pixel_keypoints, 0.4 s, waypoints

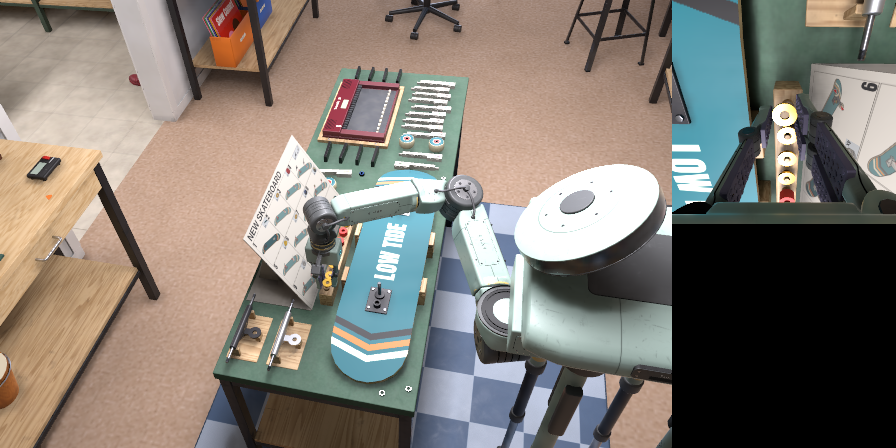R -23 149 1596, 6 69 72, -97 -13 21, 24. Base. Camera 1346, -7 -69 -72

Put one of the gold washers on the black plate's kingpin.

R543520454549568457538565455 B500500500
